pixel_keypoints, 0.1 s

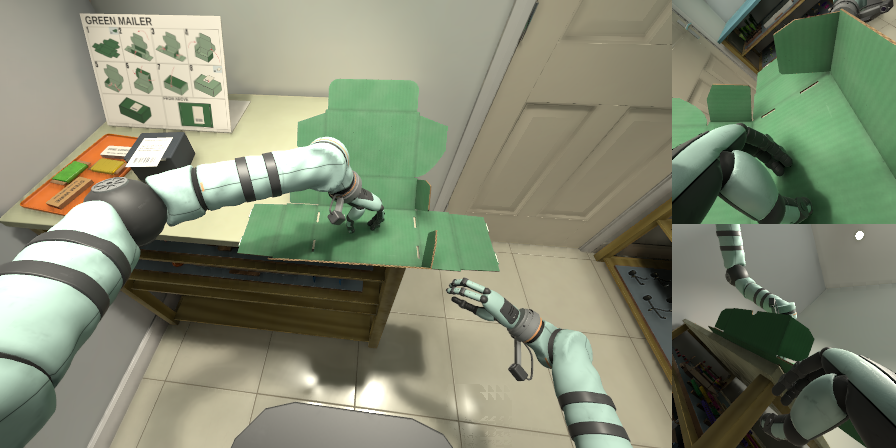R 253 151 593, -67 -9 74, -42 -77 -47, 20, tips 13 23 104, 18 56 106, 3 55 106. L 58 7 615, -10 65 75, -94 18 -29, 35, tips 13 -15 104, 18 -63 105, 3 -63 105. Base. Head 7 43. Camera 1329, -2 -61 -79

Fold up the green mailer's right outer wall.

R658605577603591569599570565t500500500i499499499m500500500 L535448518514511515534505513t500500500i500503501m501499500 B500500500
